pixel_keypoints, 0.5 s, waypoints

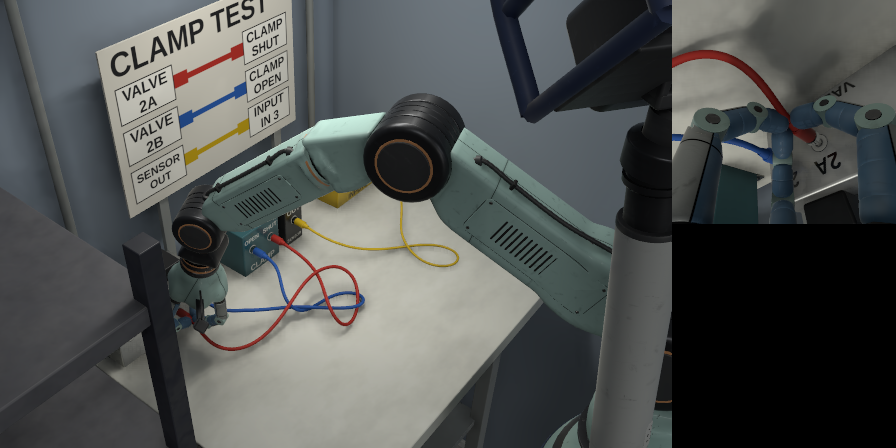R -235 159 1267, -19 66 72, -92 -38 11, 3, tips 0 -4 134, 13 7 133, -9 3 131. Base. Camera 954, 0 -79 -62

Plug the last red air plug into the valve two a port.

R355568510354637510345630509t500516488i483490486m513494489 B500500500
